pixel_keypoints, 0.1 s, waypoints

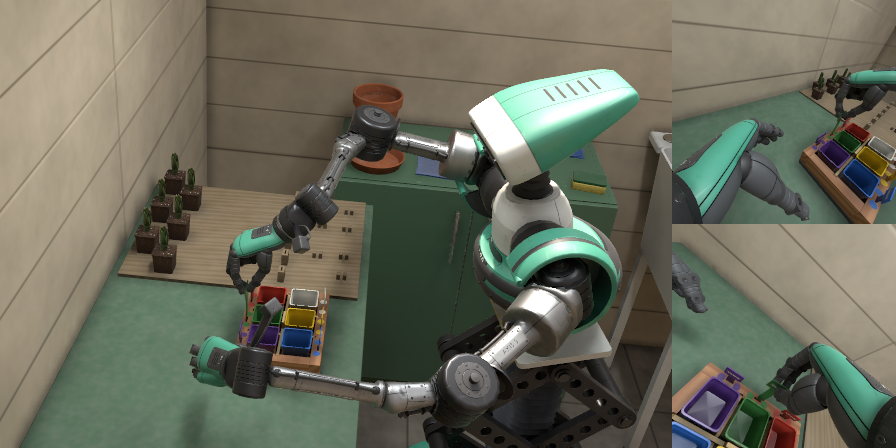R -171 118 1640, -17 83 53, -99 -16 -7, 0, tips 15 39 124, 24 53 125, 6 52 125, -10 43 56, -22 41 51. L -168 232 1475, 23 29 93, 91 27 -31, 96, tips 15 12 123, 21 -106 124, 4 -106 125, -13 -107 122, -28 -104 102. Base. Camera 1964, 7 -85 -52

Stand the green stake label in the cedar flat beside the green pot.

R417518502416597502404593502t500509497i498496498m499497498r500499500l500500500 L377684500432717500373684500 B500500500
